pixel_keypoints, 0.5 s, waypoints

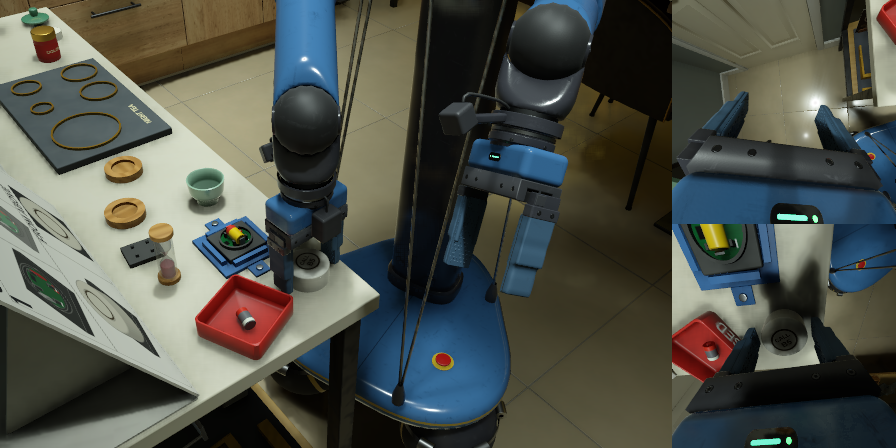R -38 56 875, -2 76 65, 72 -44 54, 72. L 149 43 660, -24 96 12, -35 -20 91, 94. Camera 632, 3 -76 -65

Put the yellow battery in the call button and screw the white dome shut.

R471454502451580509489544494 L681388500
